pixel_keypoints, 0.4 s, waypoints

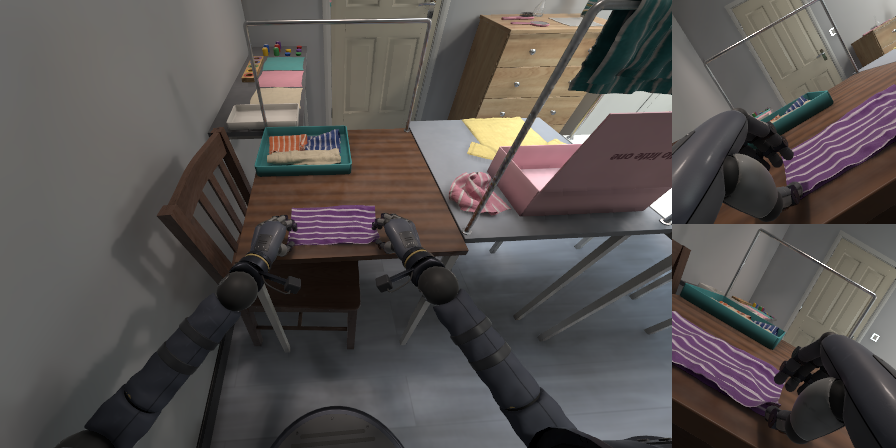R 111 28 688, -29 6 95, -13 -99 2, 25, tips 15 27 124, 21 67 125, 4 67 125, -12 67 122, -27 69 110. L -116 33 684, 25 4 97, -8 100 -3, 25, tips 15 -27 124, 21 -67 125, 4 -67 125, -13 -68 121, -28 -69 110. Base. Head -4 48. Camera 1347, 0 -67 -74

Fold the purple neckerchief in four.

R567514480544533481541504485t500496500i500503500m500503500r500503500l500503500 L430518477452537478455507482t500504500i500497500m500498500r500498500l500496500 B500500500
